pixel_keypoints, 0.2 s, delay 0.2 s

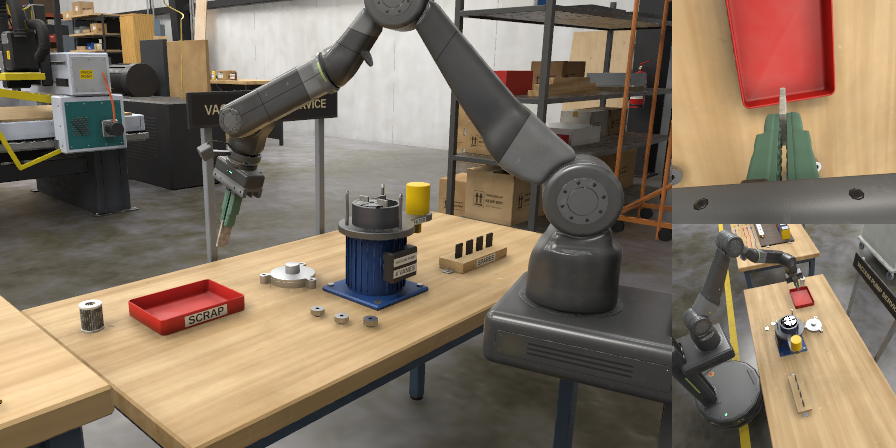R -225 -10 1277, -28 90 33, -65 -43 62, 4. Base. Camera 514, 0 -97 -25

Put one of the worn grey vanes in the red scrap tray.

R369459486354538490350532487 B500500500
